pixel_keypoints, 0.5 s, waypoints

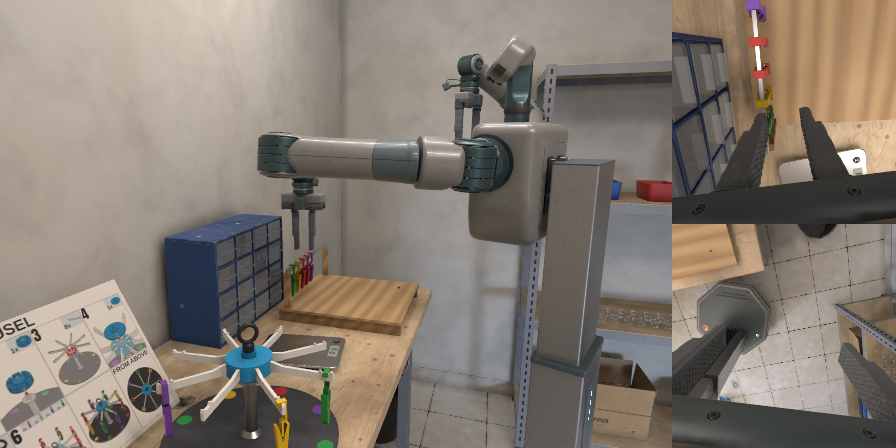R 468 -296 1621, 0 98 19, 63 -15 76, 128. L -100 68 1425, 1 98 19, 98 4 -22, 36. Base. Camera 571, 0 -98 -19

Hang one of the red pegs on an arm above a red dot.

R630324501 L469478564477530562462529565 B500500500
